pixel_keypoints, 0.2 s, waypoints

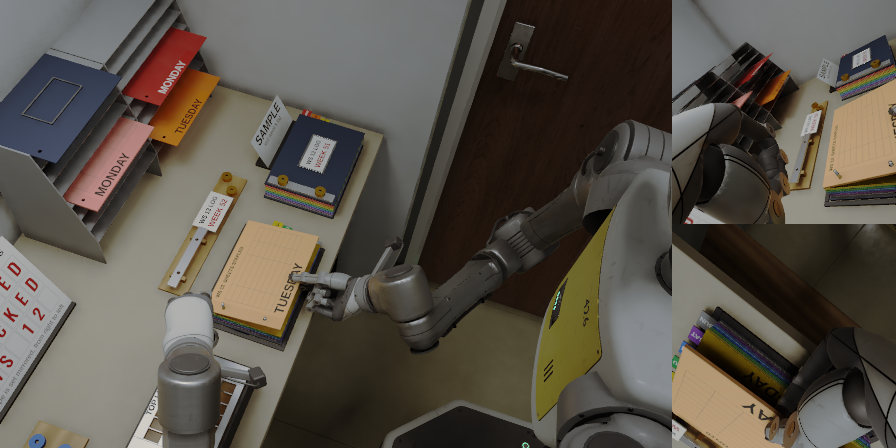R -71 106 1233, -95 -25 21, 4 55 83, 0, tips 17 41 135, 18 57 135, 7 48 68, -11 47 60. L -209 167 1046, -13 33 94, 18 94 -30, 0, tips 25 -68 94, 24 -58 110, 6 -43 69, -11 -41 63. Base. Camera 1128, 8 -57 -82

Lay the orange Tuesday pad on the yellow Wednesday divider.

R523604492459580501461589500t500501499i500502500m500500500r500499500 L361634500t499503507i499508466m500500500r500500500 B500500500
